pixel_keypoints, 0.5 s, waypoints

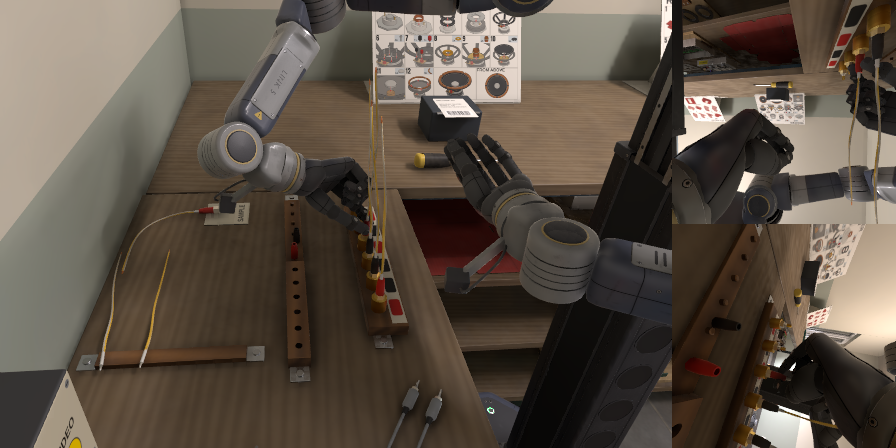R 42 -2 775, 72 69 12, 36 -51 78, 1, tips 14 35 125, 16 57 126, 6 44 74, -10 40 66, -21 39 59. L 164 -102 694, -44 -82 36, -37 -20 -91, 0, tips 15 -41 123, 22 -51 126, 4 -50 125, -12 -51 122, -27 -53 109. Base. Camera 493, 3 -83 -56

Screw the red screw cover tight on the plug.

R515392569522497514532495497t503509497i501491497m500500495r500500495l501501495 L665495502616385502618392502t500498500i499503499m499501500r500500500l500500500 B500500500
